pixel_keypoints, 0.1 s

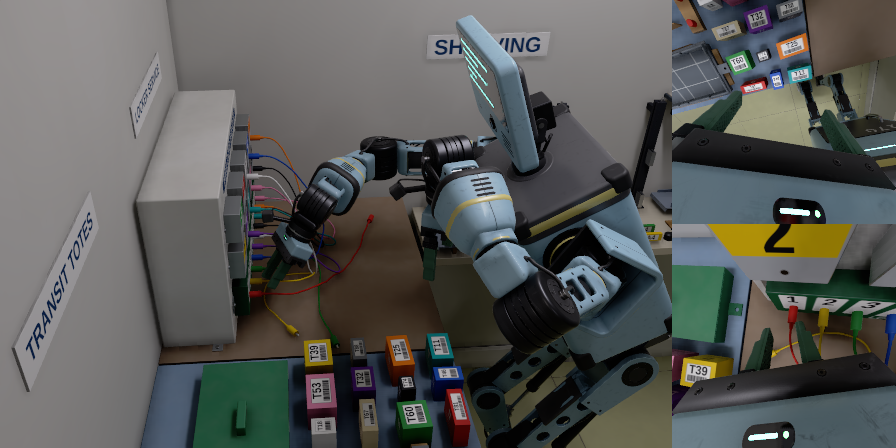R -151 125 1539, -53 81 25, -38 -49 79, 32. L 193 60 1256, 1 84 54, 41 -49 77, 110. Base. Camera 1056, -1 -85 -53

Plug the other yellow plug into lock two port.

R464513504445588500436570498 L606464500610520500591575500 B500500500
